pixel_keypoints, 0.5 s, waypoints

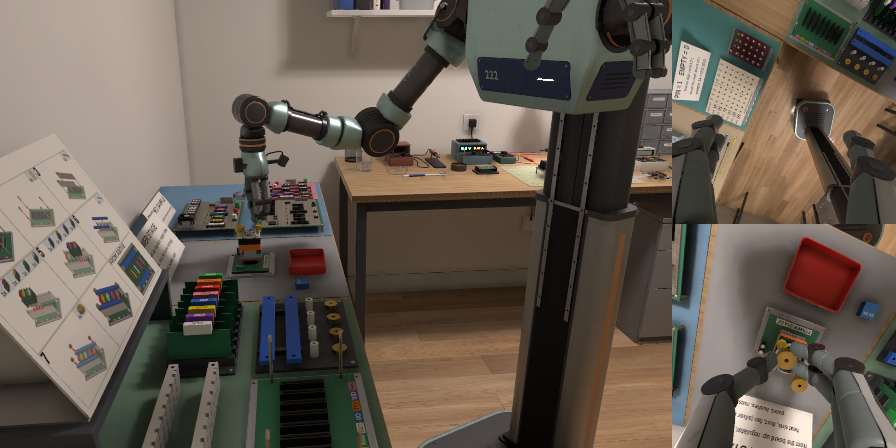R -185 -26 1287, 1 95 33, 48 28 -83, 12, tips 0 -15 145, 12 14 147, -12 15 146. L 271 -178 601, 1 94 33, -48 -29 83, 126, tips 0 75 145, 12 -74 147, -12 -74 147. Base. Camera 526, 0 -94 -33

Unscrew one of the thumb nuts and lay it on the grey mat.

R410422428416501428411505434t500510496i500492497m500493498 L764106498 B500500500
